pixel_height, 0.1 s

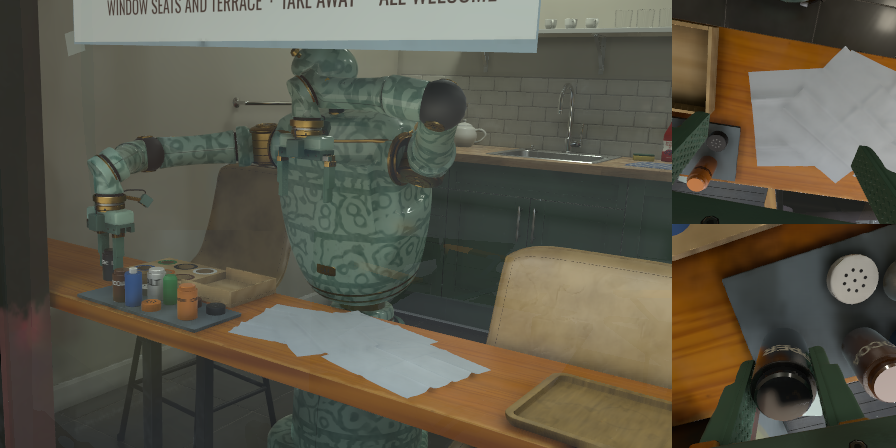R -483 400 1546, 0 100 0, 79 0 -62, 39. L -56 220 1476, 0 100 0, 79 0 -61, 110. Base. Camera 474, 1 19 98, 100 -4 0

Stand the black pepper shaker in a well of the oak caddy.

R121250094500500500490 L304192254500500500500 B500500500
